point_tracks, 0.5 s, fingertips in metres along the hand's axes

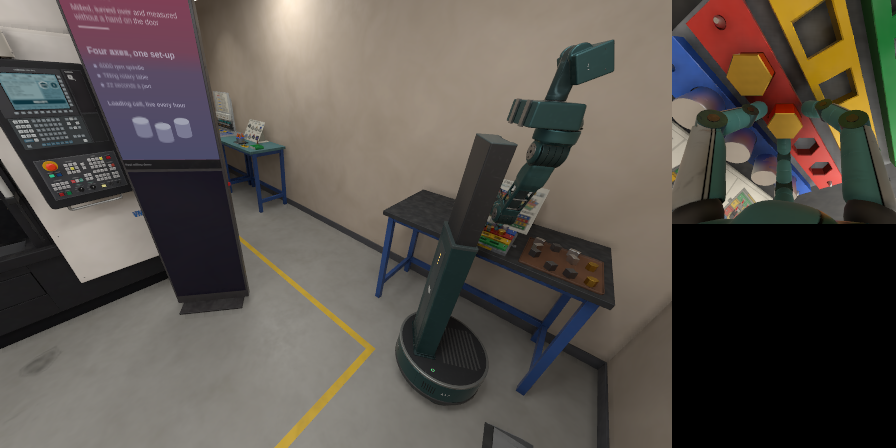R 951 20 1491, -4 87 49, -97 -15 20, 47, tips 0 -31 153, 28 16 153, -27 16 152. Base. Camera 775, 4 -86 -50
0: (496.6, 208.7, 1.432)
1: (495.4, 227.1, 1.484)
2: (483.6, 225.5, 1.497)
3 thumb: (0.000, -0.031, 0.153)
4 index: (0.028, 0.016, 0.153)
5 middle: (-0.027, 0.016, 0.152)
base: (0.000, 0.000, 0.000)

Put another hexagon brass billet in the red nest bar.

0: (498.3, 205.2, 1.419)
1: (497.3, 223.9, 1.471)
2: (484.9, 222.2, 1.485)
3 thumb: (0.000, -0.032, 0.153)
5 middle: (-0.027, 0.017, 0.152)
